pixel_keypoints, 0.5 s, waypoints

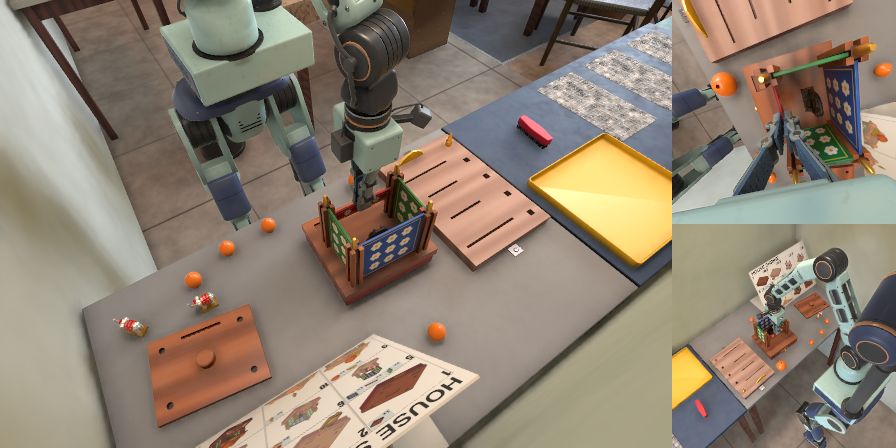R 47 -46 659, 2 56 83, 48 72 -50, 3. Base. Camera 629, -4 -58 -81

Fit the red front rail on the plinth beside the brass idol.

R527425577522483563527493567
